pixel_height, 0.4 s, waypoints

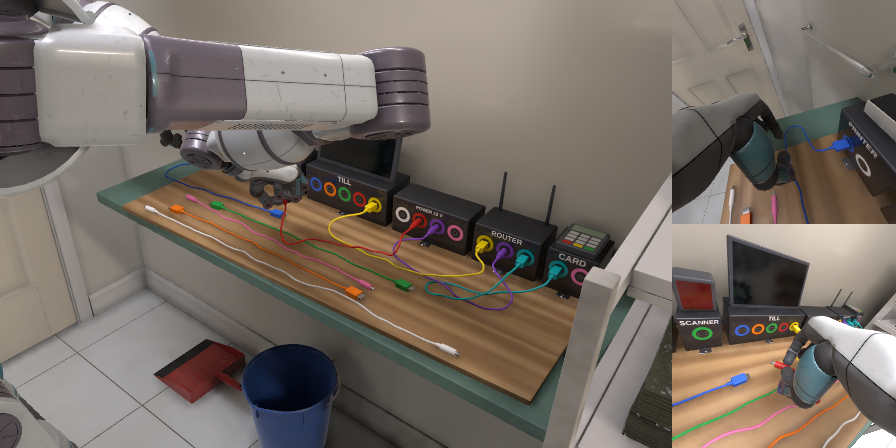R -118 645 1179, 9 96 28, 98 -14 16, 0, tips 23 50 132, 27 75 135, 9 56 78. L -377 620 1416, 13 96 24, 84 2 -54, 13, tips 24 -35 133, 26 -82 135, 9 -54 93. Base. Camera 730, 0 51 86, 100 0 0

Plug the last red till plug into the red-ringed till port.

R310208084498553492500t504518488i504481489m500500500 L185150110500500500501t500501500i500500500m500500500 B500500500
